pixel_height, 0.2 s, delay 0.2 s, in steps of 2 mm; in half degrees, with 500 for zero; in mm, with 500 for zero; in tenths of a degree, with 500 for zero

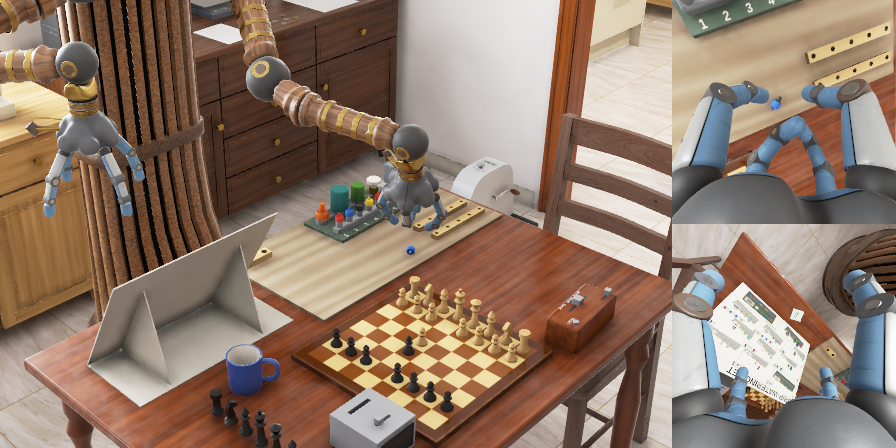R -509 953 1826, 0 100 0, 70 0 72, 195, tips 0 -110 179, 109 0 179, 0 109 179, -109 0 179. L 179 1190 2107, 6 93 37, 29 -37 88, 8, tips 0 47 179, 42 0 179, 0 20 135, -42 0 179. Base. Camera 2042, 0 49 87, 100 1 0

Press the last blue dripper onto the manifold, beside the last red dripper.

Rt500500500i500500500m500500500r500500500 L410231411511487492494t500500500i500500500m500507487r500500500 B500500500
